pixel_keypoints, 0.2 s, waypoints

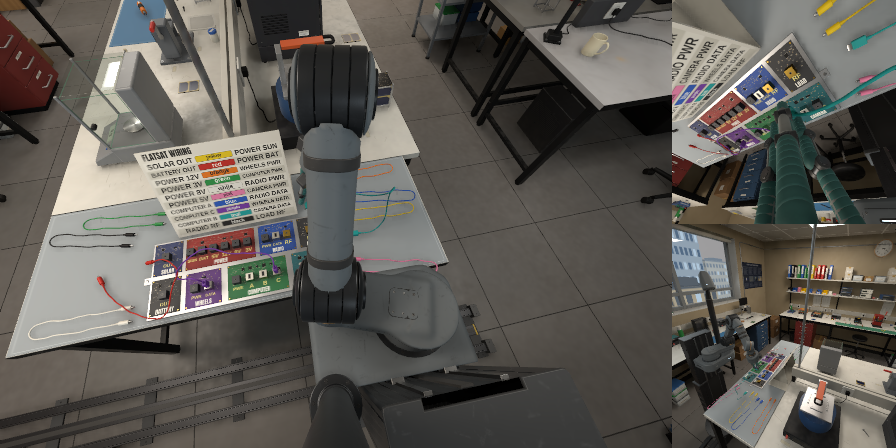R -80 -69 753, -29 53 80, 92 -9 39, 22. Base. Camera 1706, 0 -46 -89

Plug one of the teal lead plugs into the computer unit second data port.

R450430472447473492458470481 B500500500
